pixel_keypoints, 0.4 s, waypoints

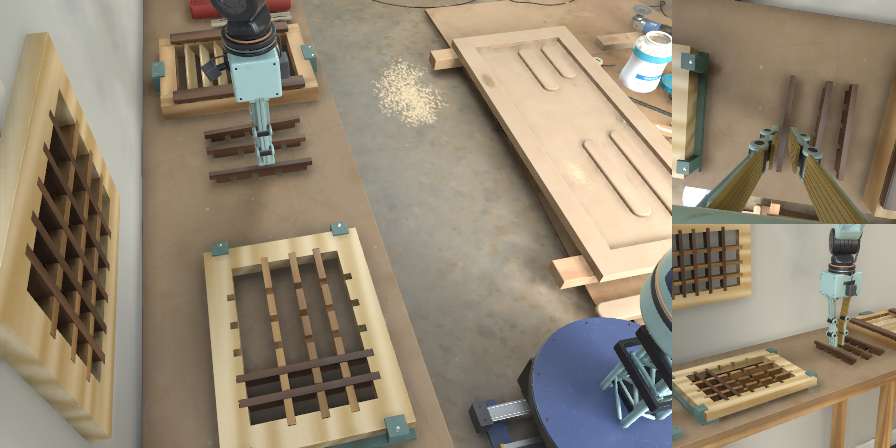R -144 -149 1102, 0 65 76, -23 -74 63, 20. Camera 825, 1 -64 -77

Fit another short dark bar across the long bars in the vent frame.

R423336525430415524427395523
